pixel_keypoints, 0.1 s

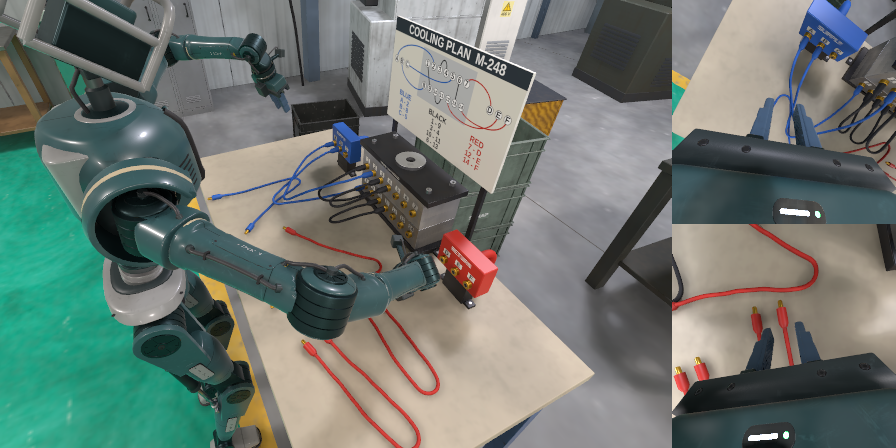R 115 156 944, -28 28 92, 88 -30 36, 31. L -172 -379 1198, 26 49 83, 71 48 -51, 28. Base. Camera 808, 1 -75 -67

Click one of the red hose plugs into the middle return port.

R564580502536596502552585502 L430277500
